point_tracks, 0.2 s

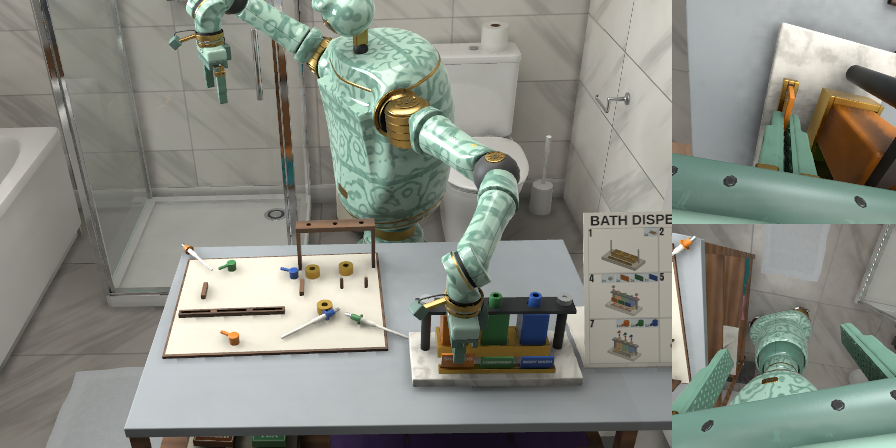R -302 -337 1908, 4 85 53, -39 -47 79, 110. L 230 245 1421, 3 81 59, 2 -59 81, 4. Base. Camera 1032, -3 -85 -53
0: (209.6, 43.1, 1.844)
1: (222.5, 98.3, 1.856)
2: (208.7, 81.1, 1.959)
10: (461.8, 306.3, 1.350)
11: (456.9, 348.9, 1.431)
12: (458.2, 358.2, 1.412)
base: (0.000, 0.000, 0.000)

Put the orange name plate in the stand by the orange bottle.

0: (209.5, 43.1, 1.844)
1: (222.4, 98.3, 1.856)
2: (208.7, 81.1, 1.959)
10: (461.2, 308.1, 1.353)
11: (456.3, 351.3, 1.432)
12: (457.5, 359.1, 1.416)
